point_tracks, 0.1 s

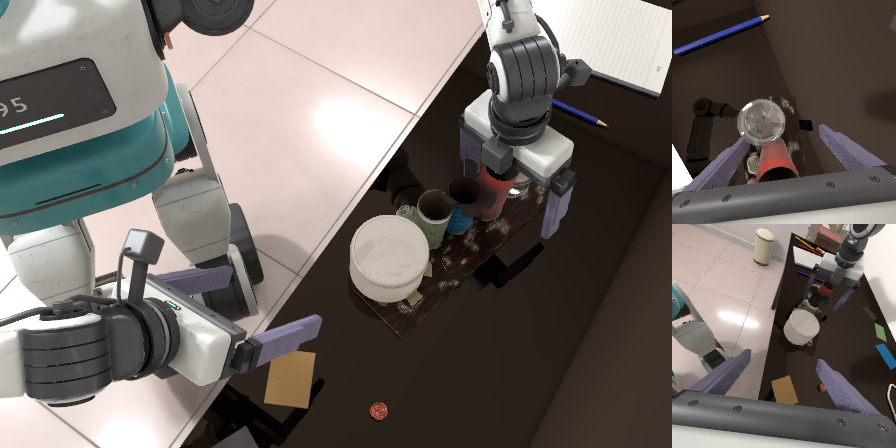R -81 87 736, 50 -6 86, 81 38 -44, 119. L 242 -36 914, 17 49 86, 66 59 -47, 128. Camera 830, 1 -44 -90
0: (188.9, 321.3, 0.632)
1: (217.5, 274.8, 0.766)
2: (312.5, 328.6, 0.705)
10: (514.3, 146.6, 0.811)
11: (551.6, 228.9, 0.879)
12: (468.8, 167.7, 0.948)

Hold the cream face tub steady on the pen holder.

0: (189.4, 321.6, 0.632)
1: (217.7, 275.2, 0.766)
2: (312.9, 328.8, 0.705)
10: (512.6, 147.9, 0.815)
11: (551.0, 230.3, 0.882)
12: (468.0, 170.1, 0.952)
